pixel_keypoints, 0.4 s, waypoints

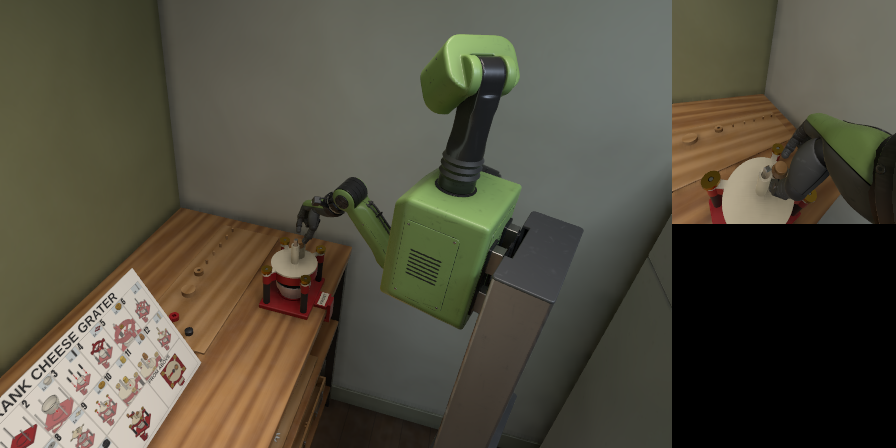R -93 27 1336, -39 82 42, -38 -55 74, 21, tips 16 21 124, 15 72 125, 6 43 74, -10 40 66. Base. Camera 1849, 9 -83 -56

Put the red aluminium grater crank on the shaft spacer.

R481441492467501492462489493t500500500i500501500m500500500r500500500 B500500500
